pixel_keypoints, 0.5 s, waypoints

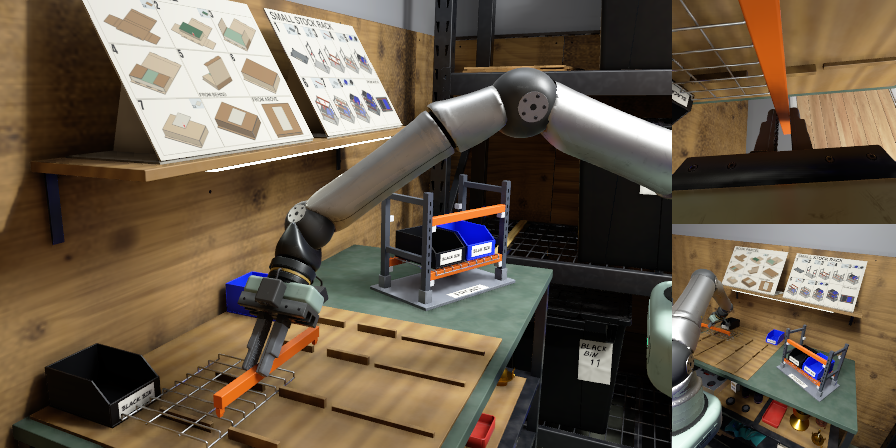R -109 195 816, -31 86 -40, 89 10 -45, 13. Base. Camera 1319, 0 -97 -22

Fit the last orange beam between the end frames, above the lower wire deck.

R501469632469562641479566648
